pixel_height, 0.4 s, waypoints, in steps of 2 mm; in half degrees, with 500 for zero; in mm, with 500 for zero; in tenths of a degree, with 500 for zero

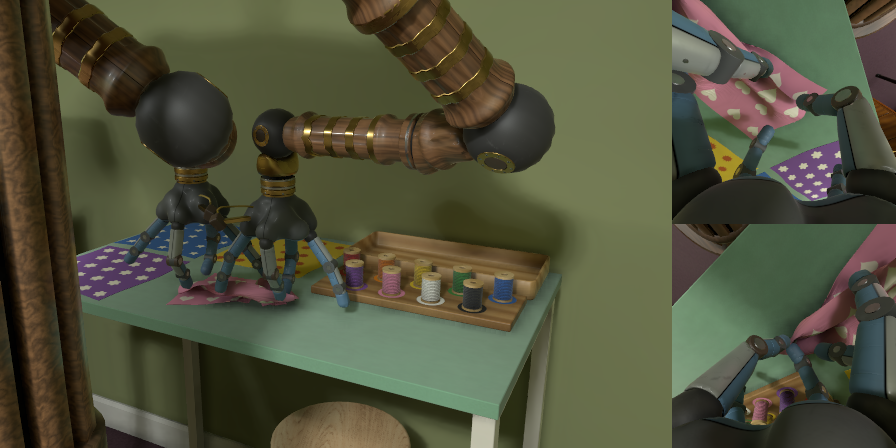R -97 416 1048, 0 100 0, 28 0 96, 0, tips 0 0 176, 116 0 177, 0 19 177, -116 0 177. L -263 412 1133, 0 100 0, -28 0 -96, 53, tips 0 37 178, 144 0 159, 0 -36 177, -145 0 159. Base. Camera 1232, 0 27 96, 100 0 0

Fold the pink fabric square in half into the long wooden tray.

R279291408500499499501t500510493i500500500m500482490r500500500 L196276407500500500506t500502501i502500499m500496502r498500499 B500500500
